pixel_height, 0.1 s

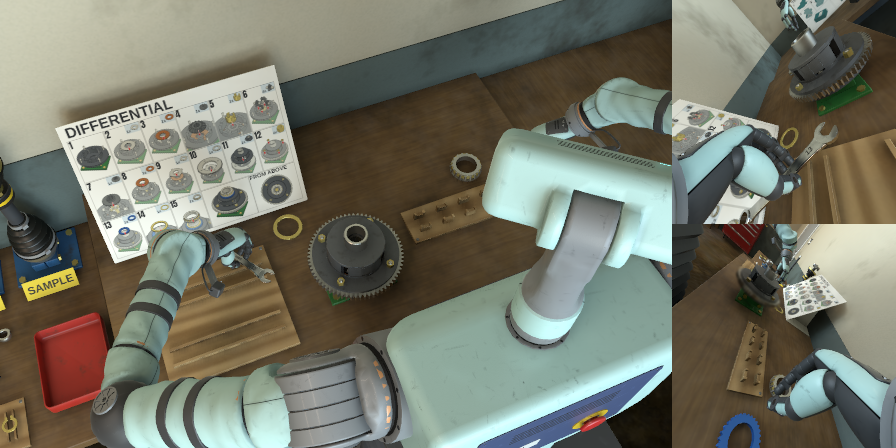R 383 1047 788, -2 100 0, -99 -2 15, 0, tips 13 30 105, 14 48 105, 5 37 63. L -200 1101 598, 4 100 6, -60 7 -80, 10, tips 14 -28 104, 18 -51 105, 3 -51 105. Base. Camera 1180, -1 85 52, 100 1 0

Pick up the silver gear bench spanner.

R534159132t500500500i500499500m500500500 L243251087501476500490t501493498i499505499m500501499 B500500500
